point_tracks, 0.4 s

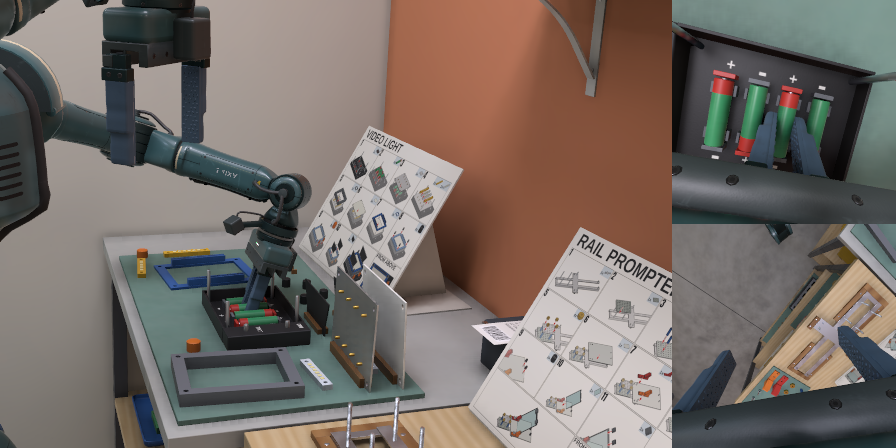R -164 -78 881, -4 96 27, 37 -24 90, 110. L -147 139 1631, -34 92 17, -31 -28 91, 17. Base. Camera 620, 4 -96 -28
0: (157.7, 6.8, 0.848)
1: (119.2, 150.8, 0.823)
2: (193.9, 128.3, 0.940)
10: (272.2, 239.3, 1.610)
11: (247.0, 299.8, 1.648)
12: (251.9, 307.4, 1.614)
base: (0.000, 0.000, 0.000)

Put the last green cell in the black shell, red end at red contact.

0: (157.9, 6.8, 0.849)
1: (119.3, 150.8, 0.823)
2: (194.0, 128.3, 0.940)
10: (272.1, 239.8, 1.611)
11: (246.0, 298.8, 1.655)
12: (252.9, 309.6, 1.608)
